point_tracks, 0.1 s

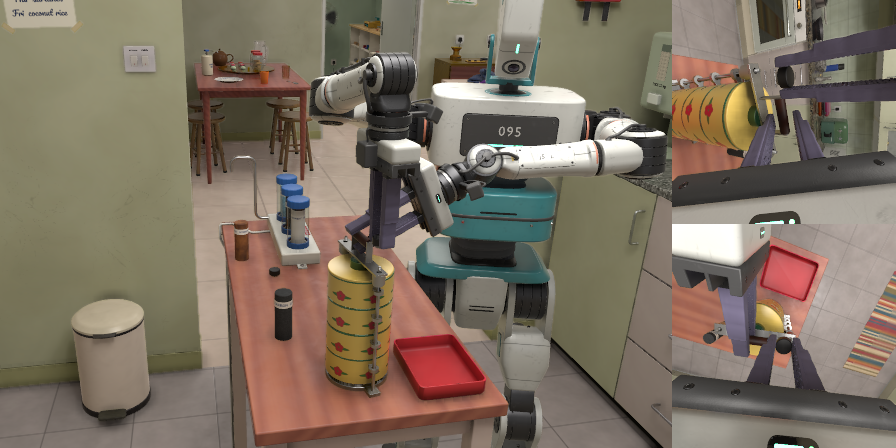R 74 21 1048, -3 93 35, 39 34 -86, 25. L 38 22 1109, -85 49 -17, -37 -80 -47, 30. Base. Camera 682, 3 -93 -36
0: (385.1, 163.9, 1.005)
1: (374.8, 230.9, 1.067)
2: (387.4, 240.8, 1.028)
10: (415.6, 202.0, 1.129)
11: (352.0, 224.5, 1.097)
12: (362.1, 247.4, 1.121)
base: (0.000, 0.000, 0.000)

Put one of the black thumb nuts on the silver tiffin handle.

0: (385.1, 163.9, 1.005)
1: (375.6, 231.5, 1.065)
2: (386.6, 240.1, 1.031)
10: (415.6, 201.9, 1.130)
11: (354.0, 228.9, 1.102)
12: (360.3, 243.1, 1.117)
